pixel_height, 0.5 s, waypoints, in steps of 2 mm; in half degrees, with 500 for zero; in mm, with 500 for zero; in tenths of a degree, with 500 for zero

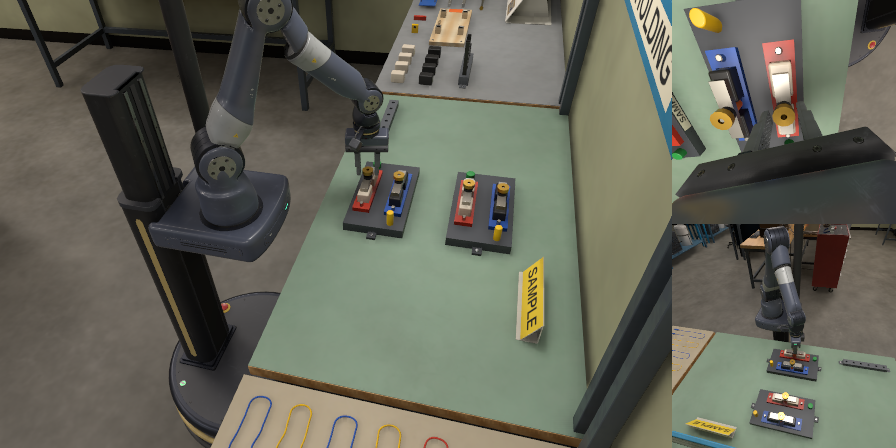R 35 874 1167, 0 100 0, -100 0 8, 37. Base. Camera 1816, -4 67 74, 100 6 0

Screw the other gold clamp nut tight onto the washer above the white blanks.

R367169471500375500500 B500500500
